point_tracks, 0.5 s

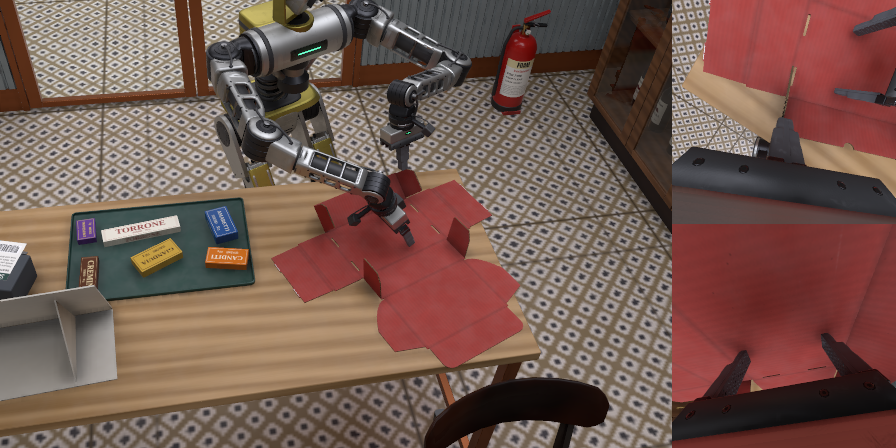R 158 12 1904, 31 47 83, -56 -61 56, 99. L 178 -158 1960, 6 81 59, -82 37 -42, 0. Base. Camera 1377, 5 -70 -71
0: (384.1, 204.8, 1.804)
1: (410.3, 241.8, 1.870)
2: (382.3, 213.6, 1.937)
10: (401.3, 123.9, 1.889)
11: (398.8, 165.0, 1.955)
12: (404.7, 162.5, 1.964)
base: (0.000, 0.000, 0.000)

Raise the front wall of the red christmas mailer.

0: (383.5, 207.0, 1.814)
1: (409.3, 243.9, 1.880)
2: (381.0, 215.6, 1.946)
10: (415.4, 139.1, 1.864)
11: (412.5, 180.3, 1.930)
12: (418.5, 177.6, 1.938)
